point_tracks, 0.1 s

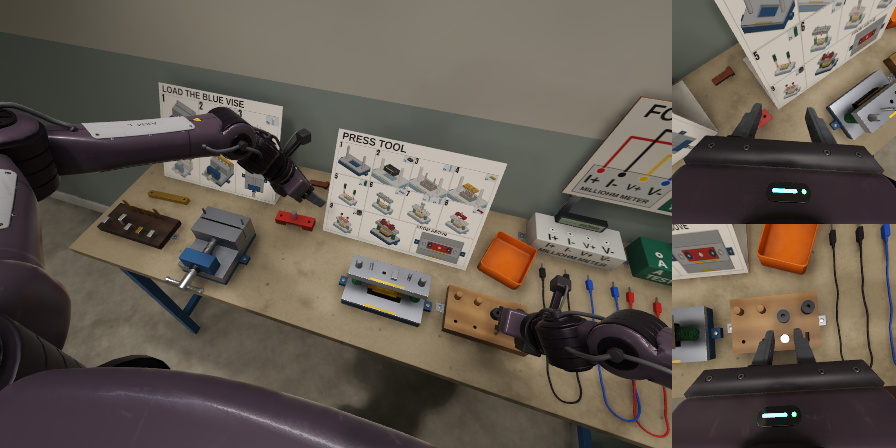R 376 207 668, 15 15 98, 95 26 -19, 27. L -58 -78 782, 46 29 84, 52 68 -52, 63. Base. Camera 1618, 0 -61 -80
0: (537.8, 329.7, 0.551)
1: (499.4, 316.2, 0.673)
2: (522.7, 323.2, 0.664)
10: (283.0, 171.3, 0.682)
11: (320.2, 202.5, 0.760)
12: (304.2, 181.8, 0.804)
base: (0.000, 0.000, 0.000)

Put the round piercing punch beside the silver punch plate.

0: (535.2, 331.2, 0.556)
1: (497.8, 317.5, 0.678)
2: (520.9, 324.6, 0.669)
10: (282.7, 171.3, 0.682)
11: (320.0, 202.5, 0.761)
12: (304.1, 181.8, 0.804)
